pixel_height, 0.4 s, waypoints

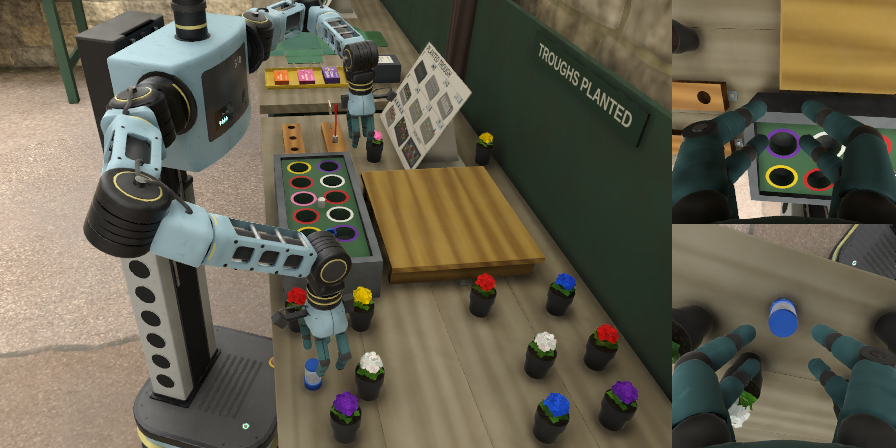R -4 788 692, 0 100 0, -39 0 92, 48, tips 19 -33 131, 19 32 131, -19 32 131, -19 -32 131. L 79 681 1329, 4 100 6, 15 5 -99, 30, tips 19 23 131, 19 -23 131, -19 -23 131, -19 23 131. Base. Camera 862, 1 59 81, 100 -2 0

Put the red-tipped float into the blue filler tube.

R322352075500500500501t500500500i500501501m500501501r500499501 L355114189497501502499i500501500m500500500r500501500 B500500500
